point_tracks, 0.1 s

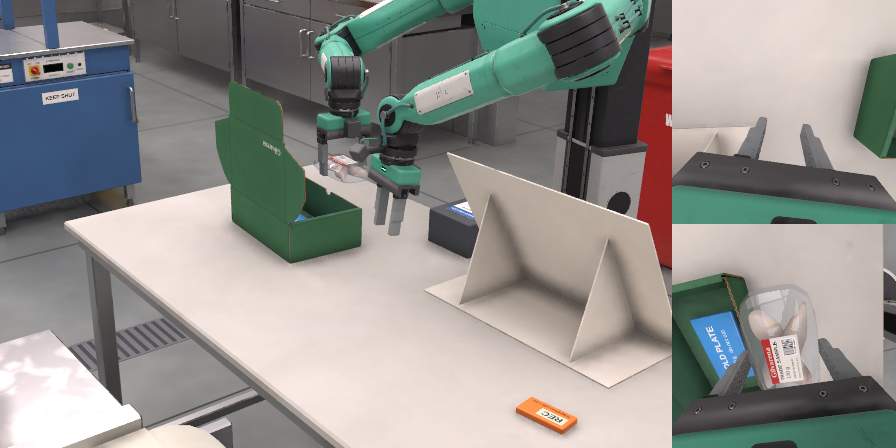R 16 -127 1990, -1 93 38, 86 -18 47, 89. L 95 -1 1677, -12 94 33, -43 -35 83, 45. Base. Camera 759, 1 -93 -38
0: (343.1, 112.4, 1.945)
1: (320.9, 169.2, 1.965)
2: (363.2, 161.6, 2.016)
10: (395.4, 160.7, 1.637)
11: (377.8, 216.6, 1.704)
12: (394.6, 228.9, 1.650)
base: (0.000, 0.000, 0.000)

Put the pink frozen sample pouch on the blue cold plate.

0: (324.9, 115.5, 1.909)
1: (302.9, 173.1, 1.928)
2: (344.9, 165.6, 1.980)
10: (395.4, 160.8, 1.637)
11: (377.7, 216.6, 1.704)
12: (394.5, 229.0, 1.650)
